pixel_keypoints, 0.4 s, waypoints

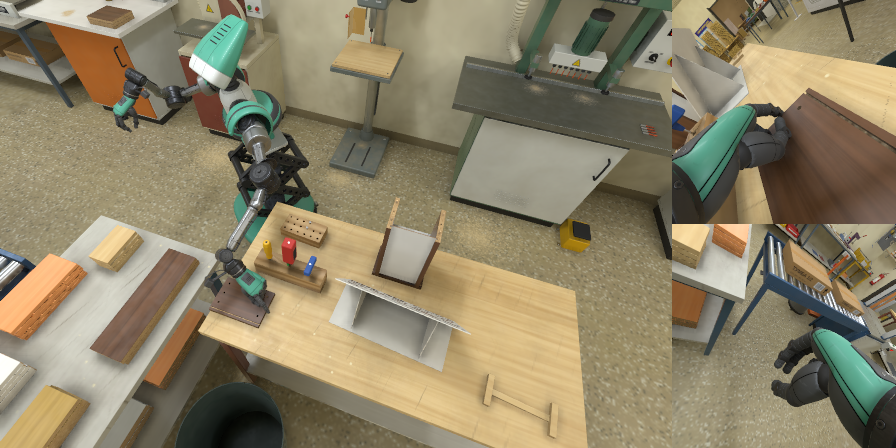R -916 -434 1526, -6 61 79, -71 53 -47, 16, tips 15 31 125, 24 62 126, 6 62 125, -10 40 66, -21 39 59. L -295 289 1283, 11 67 73, -82 -35 45, 0, tips 33 -78 95, 29 -112 121, 6 -40 64, -10 -37 58, -22 -38 55. Base. Camera 1209, 3 -60 -80

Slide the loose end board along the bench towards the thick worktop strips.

R285319500t500499500i500500500m500500500r500500500l500500500 L410586502418610502421613502t500500500i500504501m500500500r500500500l500500500 B500500500
